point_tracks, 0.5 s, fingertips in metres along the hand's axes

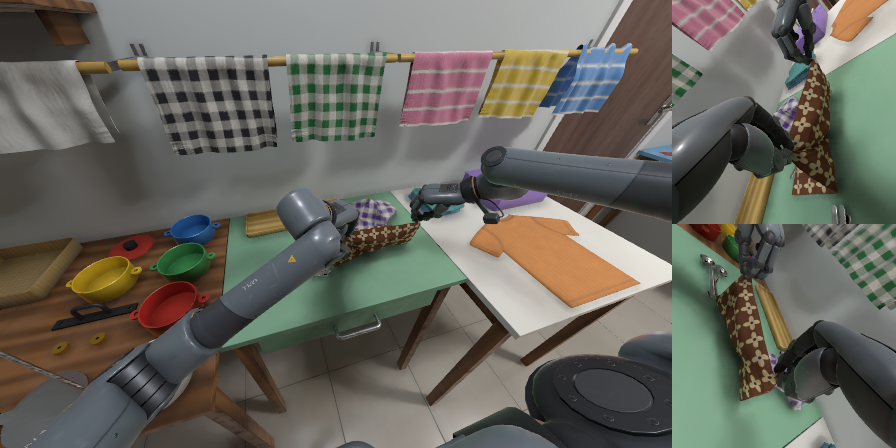R 240 -18 651, -16 56 81, -89 -43 12, 0, tips 17 46 120, 24 57 124, 6 50 122, -14 43 56. L 18 27 590, -2 53 85, -63 65 -43, 0, tips 17 -44 122, 24 -57 124, 6 -55 123, -14 -43 57. Base. Head -17 40. Camera 1319, 0 -77 -64
0: (441.6, 187.7, 0.554)
1: (422.2, 218.1, 0.650)
2: (415.7, 215.1, 0.652)
3 thumb: (0.017, 0.046, 0.120)
4 index: (0.024, 0.057, 0.124)
5 middle: (0.006, 0.050, 0.122)
6 ring: (-0.014, 0.043, 0.056)
10: (344.6, 205.7, 0.489)
11: (339.7, 235.9, 0.586)
12: (344.4, 230.8, 0.594)
13 thumb: (0.017, -0.044, 0.122)
14 index: (0.024, -0.057, 0.124)
15 middle: (0.006, -0.055, 0.123)
16 ring: (-0.014, -0.043, 0.057)
base: (0.000, 0.000, 0.000)
head: (-0.302, 0.699)

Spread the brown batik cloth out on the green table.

0: (443.4, 200.1, 0.556)
1: (425.8, 231.6, 0.645)
2: (419.0, 228.8, 0.649)
3 thumb: (0.020, 0.062, 0.113)
4 index: (0.023, 0.044, 0.119)
5 middle: (0.006, 0.045, 0.119)
6 ring: (-0.013, 0.043, 0.057)
10: (347.0, 219.9, 0.490)
11: (343.1, 251.3, 0.581)
12: (347.8, 246.1, 0.590)
13 thumb: (0.020, -0.064, 0.113)
14 index: (0.023, -0.044, 0.119)
15 middle: (0.006, -0.045, 0.118)
16 ring: (-0.013, -0.042, 0.057)
